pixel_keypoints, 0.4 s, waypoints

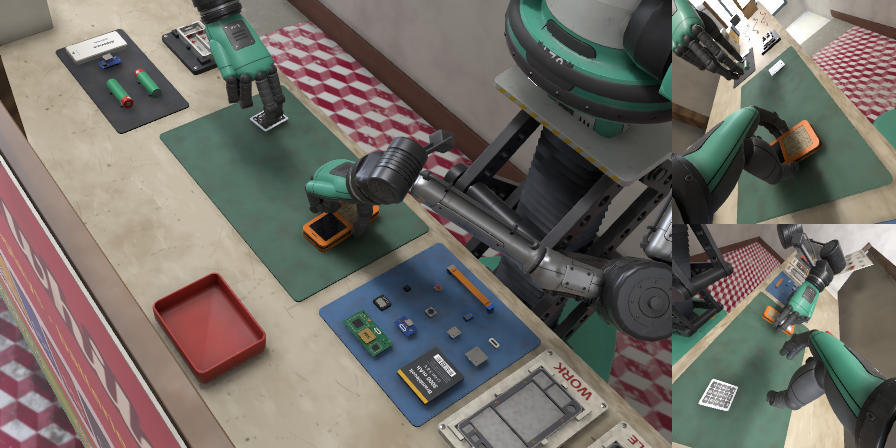R -119 -180 1195, -4 66 75, 58 63 -52, 61, tips 15 9 125, 23 84 125, 7 85 125, -10 40 66, -22 39 60. L 10 -11 1171, -4 64 77, 64 61 -47, 44, tips 15 -17 124, 24 -76 126, 6 -76 126, -10 -43 56, -22 -42 51. Base. Camera 886, 5 -66 -75

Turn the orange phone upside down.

R416219500404296501435342499t500500500i500499500m500500500r500500500l501500499 L510403501517504504495474498t501482497i498508499m500509498r500500500l500500500 B500500500
